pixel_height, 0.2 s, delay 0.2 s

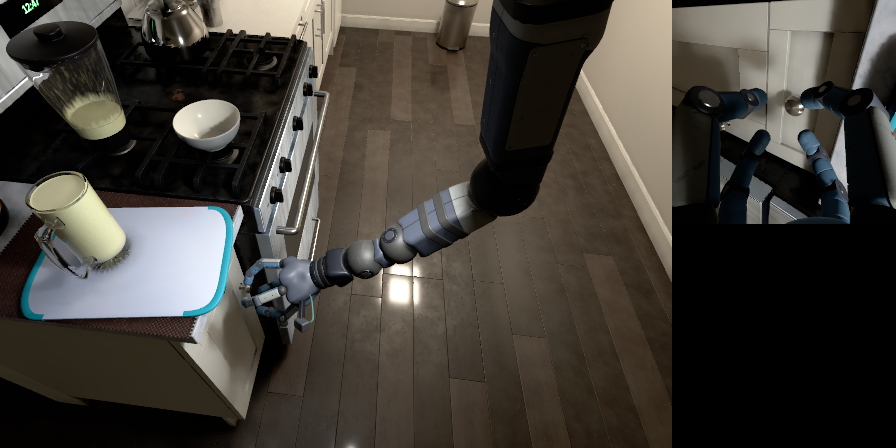R -155 706 364, -86 51 -3, -39 -61 69, 48, tips 0 -32 146, 32 0 147, 0 32 147, -32 0 147. Base. Camera 774, 1 79 62, 100 -2 0

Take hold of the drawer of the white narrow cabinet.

R255294068500500500499t500500500i501500500m500501500r499500500 B487528421
